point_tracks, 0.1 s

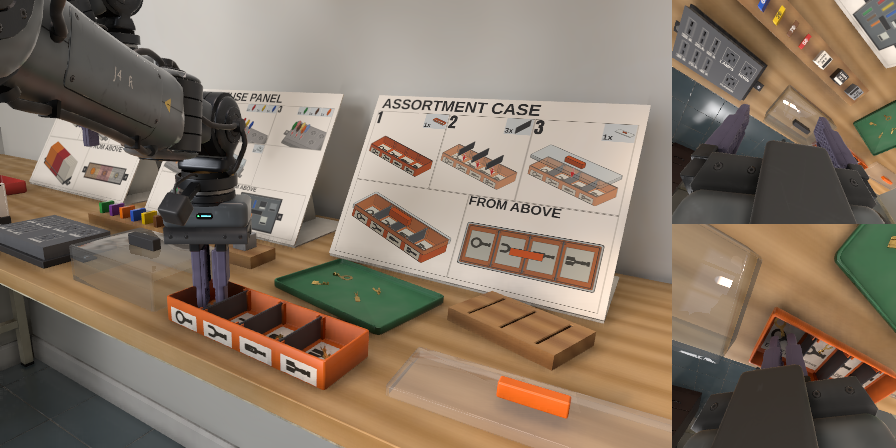R -153 87 613, -2 96 28, 100 0 7, 11. L -326 -130 761, -2 96 27, 100 5 -8, 94. Base. Camera 281, 2 -96 -27
0: (206.9, 199.2, 0.580)
1: (199.0, 293.7, 0.612)
2: (224.2, 293.6, 0.614)
10: (115.3, 55.8, 0.729)
11: (158.7, 139.4, 0.756)
12: (87.4, 136.9, 0.765)
base: (0.000, 0.000, 0.000)

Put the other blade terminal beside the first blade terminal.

0: (209.3, 172.7, 0.573)
1: (199.9, 270.0, 0.604)
2: (227.9, 269.9, 0.607)
10: (115.1, 55.7, 0.728)
11: (158.6, 139.2, 0.756)
12: (87.3, 136.8, 0.766)
